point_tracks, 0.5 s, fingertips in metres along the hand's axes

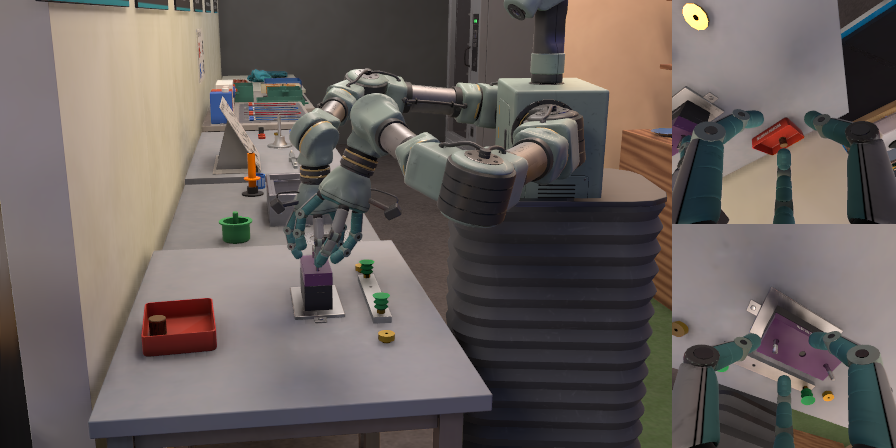R -38 60 1523, 2 96 28, -11 -28 95, 63, tips 0 -38 147, 35 20 147, -35 20 147. L -26 47 1297, -39 91 16, 11 21 -97, 54, tips 0 35 147, 30 -17 147, -30 -17 147. Base. Camera 579, -1 -96 -27
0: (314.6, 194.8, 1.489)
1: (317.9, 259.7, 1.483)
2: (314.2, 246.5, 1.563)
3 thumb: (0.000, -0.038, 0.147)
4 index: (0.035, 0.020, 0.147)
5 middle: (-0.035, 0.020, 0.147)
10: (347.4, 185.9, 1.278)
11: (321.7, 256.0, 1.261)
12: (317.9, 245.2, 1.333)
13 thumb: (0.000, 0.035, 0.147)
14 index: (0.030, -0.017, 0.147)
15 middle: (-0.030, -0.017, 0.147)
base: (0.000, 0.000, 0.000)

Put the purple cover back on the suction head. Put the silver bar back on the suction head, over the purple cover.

0: (332.9, 172.7, 1.529)
1: (330.1, 234.3, 1.534)
2: (337.5, 225.8, 1.591)
3 thumb: (0.000, -0.031, 0.145)
4 index: (0.026, 0.015, 0.145)
5 middle: (-0.026, 0.015, 0.145)
10: (362.1, 183.8, 1.338)
11: (348.8, 254.0, 1.327)
12: (344.0, 243.0, 1.398)
14 index: (0.030, -0.018, 0.147)
